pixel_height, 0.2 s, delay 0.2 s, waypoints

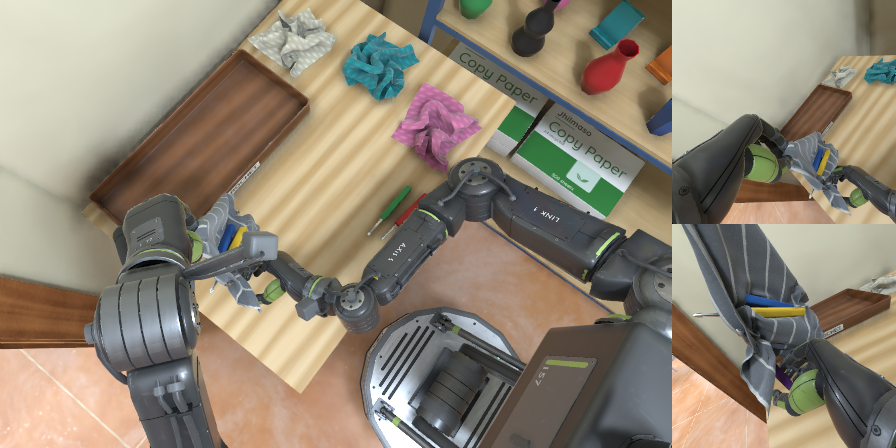R -161 814 96, -82 50 -27, -32 -1 95, 24, tips 15 27 124, 21 66 126, 4 66 125, -13 65 122, -28 67 109. L -172 558 124, 3 100 4, 47 2 -88, 0, tips 16 -44 122, 21 -57 125, 4 -54 124, -12 -52 122, -27 -54 109. Base. Camera 933, 1 97 25, 100 -1 0

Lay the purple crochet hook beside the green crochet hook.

R240286120500499499491t500505499i500496500m500498500r500495500l500495500 L193239376499501500500t501492497i499506497m500501499r500499500l500500500 B500499500
